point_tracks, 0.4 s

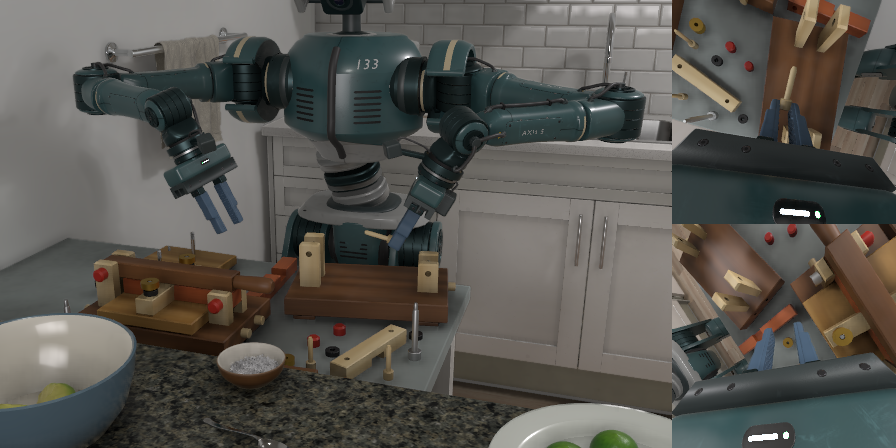R -184 -5 1261, 44 88 17, -63 44 -63, 28. L 101 25 1221, -46 81 37, 20 -31 93, 13. Base. Camera 543, -1 -95 -31
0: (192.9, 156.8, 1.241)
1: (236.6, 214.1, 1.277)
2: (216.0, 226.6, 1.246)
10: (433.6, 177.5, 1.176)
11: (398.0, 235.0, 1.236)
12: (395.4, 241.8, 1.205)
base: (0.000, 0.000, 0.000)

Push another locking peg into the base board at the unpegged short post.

0: (230.3, 176.1, 1.247)
1: (260.8, 236.3, 1.297)
2: (248.9, 246.6, 1.255)
10: (493.5, 185.5, 1.187)
11: (466.7, 249.6, 1.238)
12: (466.8, 253.8, 1.219)
